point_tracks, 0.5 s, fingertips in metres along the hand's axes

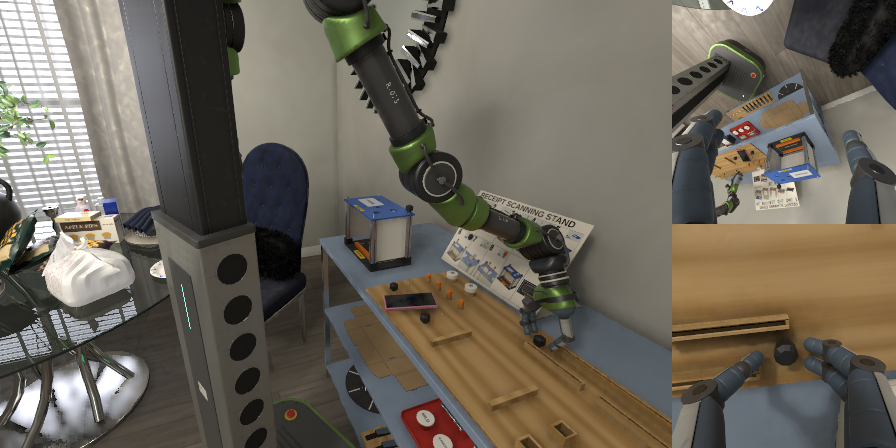R 506 276 806, -1 91 40, -33 -38 86, 43, tips 0 -31 145, 12 30 146, -12 29 146. L -424 -264 1294, 33 91 23, 29 -33 90, 126, tips 0 75 145, 12 -74 147, -12 -74 147. Base. Camera 582, -2 -94 -34
0: (554.5, 295.2, 0.758)
1: (552.5, 344.6, 0.779)
2: (530.1, 327.1, 0.834)
3 thumb: (0.000, -0.031, 0.145)
4 index: (0.012, 0.030, 0.146)
5 middle: (-0.012, 0.029, 0.146)
10: (214.8, 126.1, 1.266)
11: (237.8, 153.4, 1.360)
12: (216.2, 159.0, 1.228)
13 thumb: (0.000, 0.075, 0.145)
14 index: (0.012, -0.074, 0.147)
15 middle: (-0.012, -0.074, 0.147)
base: (0.000, 0.000, 0.000)

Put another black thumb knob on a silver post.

0: (553.6, 297.8, 0.760)
1: (551.7, 347.0, 0.781)
2: (529.4, 329.4, 0.836)
4 index: (0.012, 0.029, 0.146)
10: (214.7, 126.1, 1.266)
11: (237.7, 153.4, 1.360)
12: (216.1, 159.0, 1.228)
